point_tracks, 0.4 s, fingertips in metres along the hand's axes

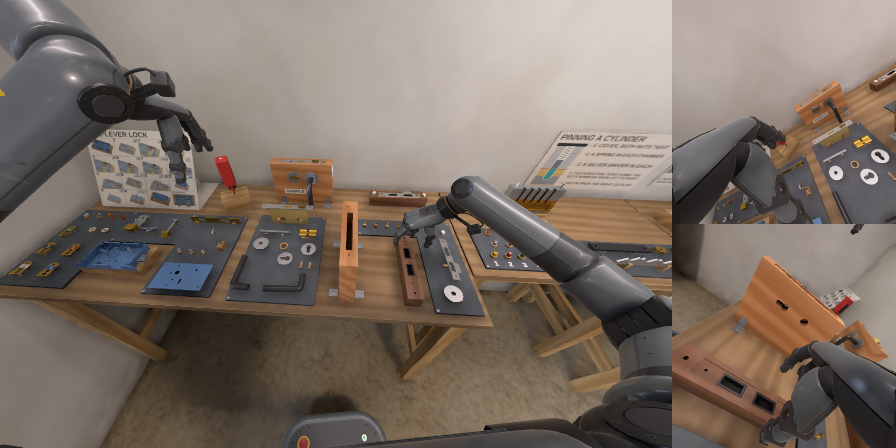R 229 55 684, -1 69 72, -99 -13 11, 51, tips 17 0 124, 28 91 124, 6 44 75, -13 40 67. L -284 -128 443, 0 70 71, 7 71 -70, 96, tips 17 13 122, 29 -106 123, 6 -107 125, -18 -107 121. Base. Camera 613, 0 -70 -71
0: (421.5, 212.5, 0.598)
1: (422.0, 242.6, 0.680)
2: (398.3, 239.5, 0.688)
3 thumb: (0.017, 0.000, 0.124)
4 index: (0.028, 0.091, 0.124)
5 middle: (0.006, 0.044, 0.075)
6 ring: (-0.013, 0.040, 0.067)
10: (156.9, 90.1, 0.358)
11: (179.1, 174.8, 0.402)
12: (201.3, 144.9, 0.484)
13 thumb: (0.017, 0.013, 0.122)
14 index: (0.029, -0.106, 0.123)
15 middle: (0.006, -0.107, 0.125)
16 ring: (-0.018, -0.107, 0.121)
base: (0.000, 0.000, 0.000)

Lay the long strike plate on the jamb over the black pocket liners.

0: (426.0, 212.9, 0.598)
1: (421.8, 244.0, 0.677)
2: (406.7, 238.8, 0.691)
3 thumb: (0.017, 0.018, 0.107)
4 index: (0.026, 0.073, 0.109)
6 ring: (-0.014, 0.040, 0.067)
10: (156.9, 90.1, 0.357)
11: (179.0, 174.8, 0.402)
12: (201.3, 144.8, 0.483)
